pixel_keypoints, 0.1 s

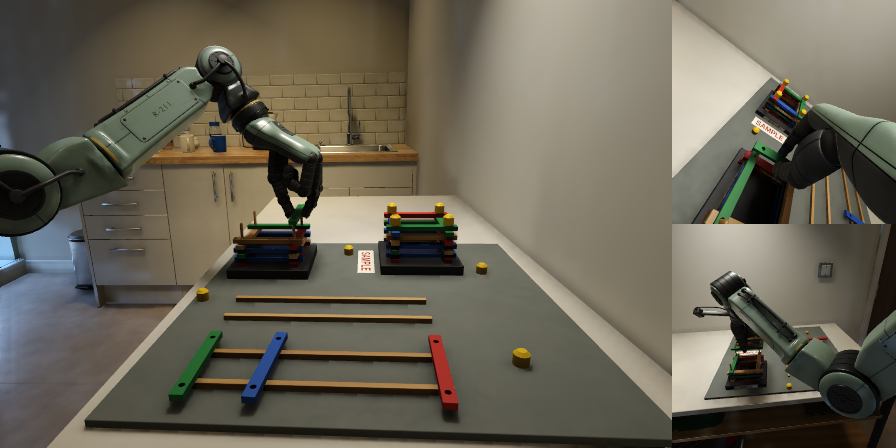R -69 -27 750, 2 97 25, 99 1 -12, 1, tips 20 42 148, 22 70 149, 8 54 76, -13 51 68. Base. Camera 284, -2 -96 -26

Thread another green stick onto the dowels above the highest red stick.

R458380503458481502466481503t501510496i501491497m500499501r500500500 B500500500
